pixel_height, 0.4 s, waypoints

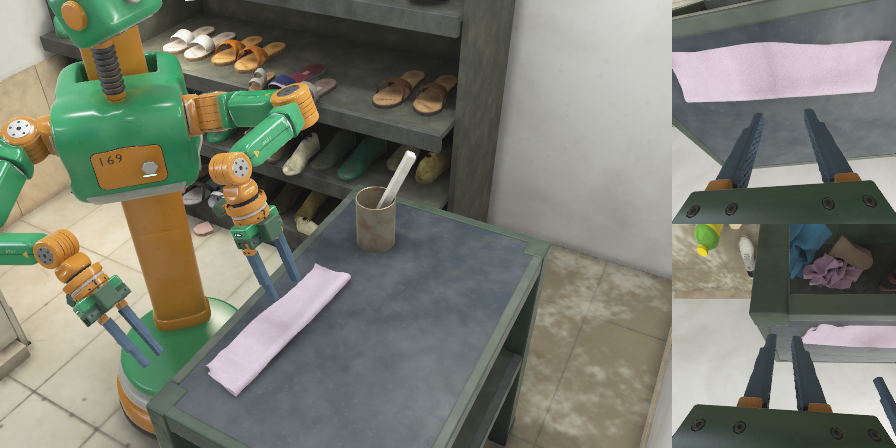R -342 821 712, 61 68 -40, 59 -5 81, 18. L -124 781 828, 30 93 -22, 57 1 82, 50. Camera 877, -3 62 79, 100 4 0

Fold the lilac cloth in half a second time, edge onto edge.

R149353056 L280311018500503500500
